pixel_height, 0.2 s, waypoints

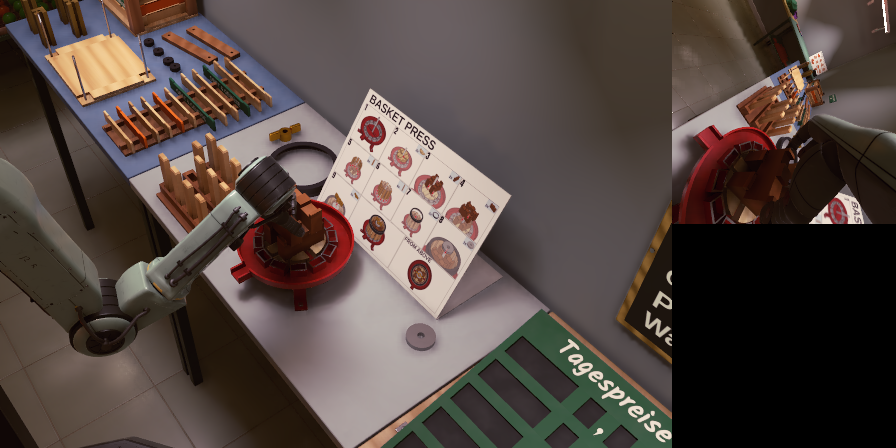R -96 935 934, 39 88 28, -59 0 81, 58, tips 20 4 149, 19 108 150, 8 54 76, -13 52 68. Base. Camera 1103, 0 72 70, 100 0 0

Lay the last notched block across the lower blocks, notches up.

R280212169500500500501t500500500i500501500m500499501r500500500 B500500500
